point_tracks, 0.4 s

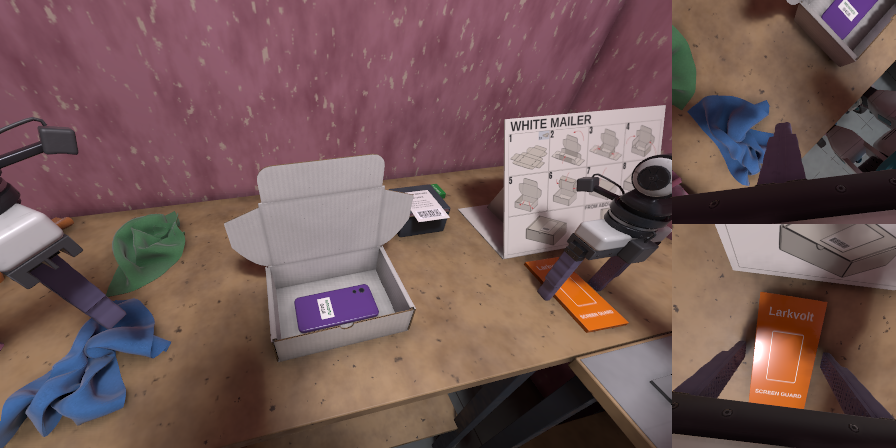R 474 128 562, 0 76 65, 98 -12 14, 108. L -284 113 350, 13 73 67, 89 20 -40, 0. Base. Head -6 40. Camera 473, 0 -76 -65
0: (608.6, 244.0, 0.485)
1: (542.9, 291.6, 0.554)
2: (598.2, 281.9, 0.571)
10: (22.7, 249.0, 0.269)
11: (111.9, 316.0, 0.346)
12: (102.8, 310.7, 0.354)
base: (0.000, 0.000, 0.000)
head: (-0.108, 0.704)

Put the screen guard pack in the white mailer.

0: (608.7, 244.1, 0.484)
1: (545.2, 291.2, 0.554)
2: (596.0, 282.3, 0.570)
10: (22.8, 248.9, 0.269)
11: (112.0, 316.0, 0.346)
12: (102.8, 310.6, 0.354)
head: (-0.110, 0.704)
